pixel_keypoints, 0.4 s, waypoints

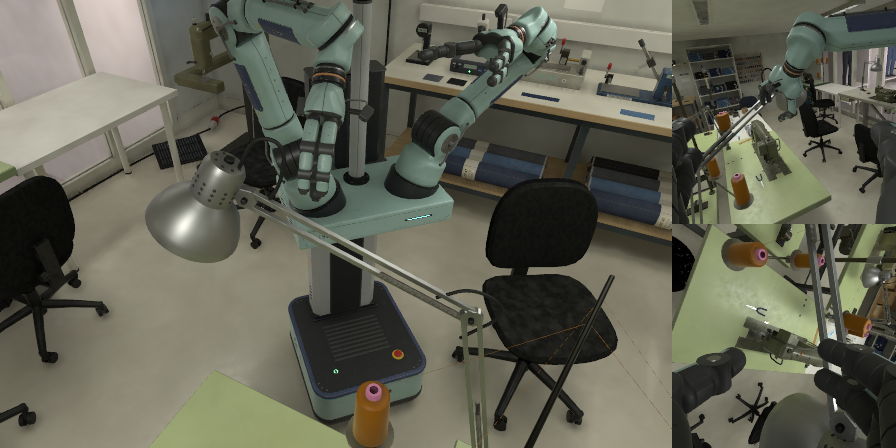R -37 -67 818, -13 99 -6, -1 -6 -100, 64, tips 0 -47 177, 15 40 178, -15 40 178. L 264 -344 1000, -76 45 -46, -64 -43 64, 152, tips 0 92 177, 15 -91 178, -15 -91 178. Camera 1880, 0 -79 -62

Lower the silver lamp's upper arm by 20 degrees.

R525380472502483449512472455t500507500i500499500m500499500 L655236500591247500656272500
